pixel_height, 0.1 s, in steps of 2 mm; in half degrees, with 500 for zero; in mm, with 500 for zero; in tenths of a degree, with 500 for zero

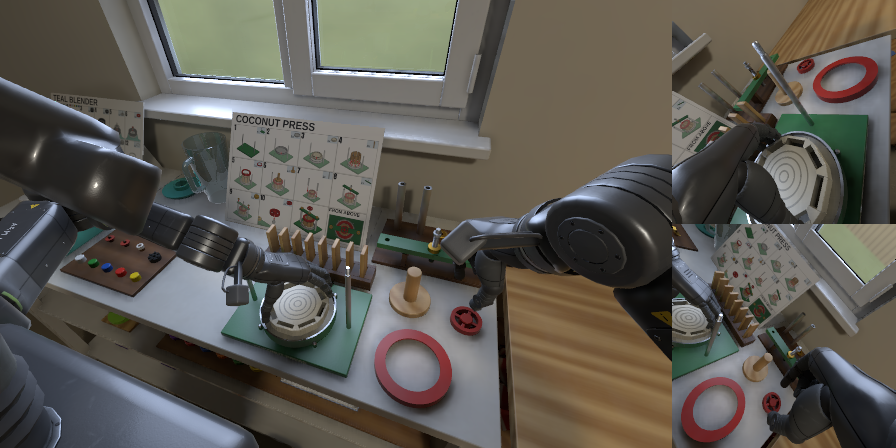R 165 330 262, 0 100 0, -10 0 100, 21, tips 15 22 124, 15 72 125, 6 43 74, -10 40 66, -21 39 60. L -92 500 359, 7 100 -5, -90 4 -42, 96, tips 15 19 120, 21 -112 120, 4 -112 123, -13 -110 120, -28 -105 102. Base. Camera 1288, -2 64 77, 100 4 0

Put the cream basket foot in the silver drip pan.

R467285479500500500501t500499500i500500500m500501500r500500499l500500499 L298304394500500500500t501501499i500499500m500499500r500499500l500500500 B500500500
